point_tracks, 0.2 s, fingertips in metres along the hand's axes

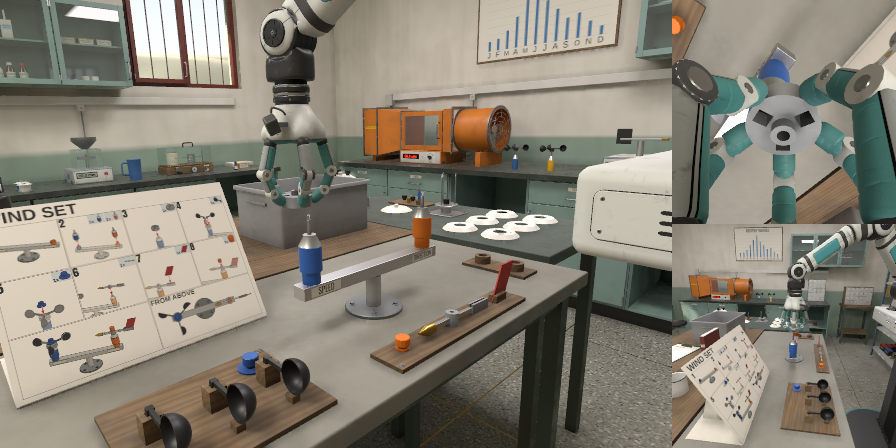R -67 -47 742, 3 98 22, -40 -19 90, 44, tips 0 -31 145, 29 -10 145, 18 24 145, -17 24 145, -29 -9 145. Base. Camera 380, -3 -97 -22
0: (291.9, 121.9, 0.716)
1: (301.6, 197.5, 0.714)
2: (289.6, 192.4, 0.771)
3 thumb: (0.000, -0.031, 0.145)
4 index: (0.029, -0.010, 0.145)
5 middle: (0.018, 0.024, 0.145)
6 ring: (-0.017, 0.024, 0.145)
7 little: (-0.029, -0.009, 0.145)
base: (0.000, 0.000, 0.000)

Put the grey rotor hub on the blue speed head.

0: (301.3, 120.6, 0.731)
1: (309.9, 194.1, 0.736)
2: (299.7, 190.3, 0.780)
3 thumb: (0.000, -0.009, 0.133)
4 index: (-0.003, 0.001, 0.126)
5 middle: (-0.002, -0.002, 0.126)
6 ring: (0.002, -0.003, 0.126)
7 little: (0.003, 0.001, 0.126)
